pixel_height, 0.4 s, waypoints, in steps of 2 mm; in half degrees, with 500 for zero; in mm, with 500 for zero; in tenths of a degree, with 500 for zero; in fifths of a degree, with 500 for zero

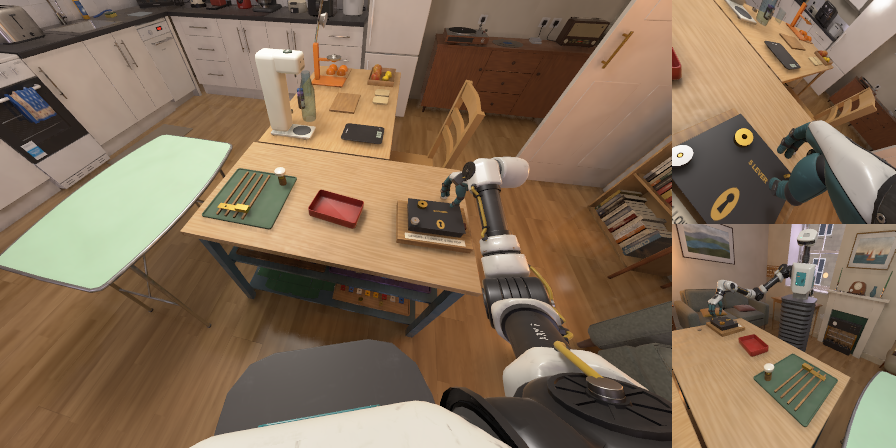R 390 548 543, 0 100 0, -13 0 99, 37, tips 15 21 125, 23 73 126, 7 73 125, -10 40 66, -21 39 59. Base. Head -8 49. Camera 1425, 0 78 62, 100 0 0

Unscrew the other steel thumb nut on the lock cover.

R445197445500534500499t500501500i501500500m500500500r500500500l501500500 B500500500
